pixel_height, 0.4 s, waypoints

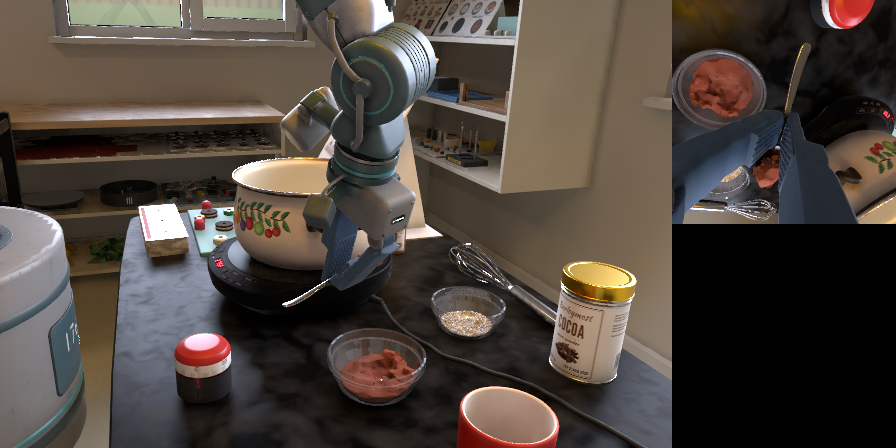R 9 267 607, -14 93 33, -62 -34 70, 3. Base. Camera 397, 1 32 95, 100 -2 0

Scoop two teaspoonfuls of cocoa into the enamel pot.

R314198199501500501497 B500500500
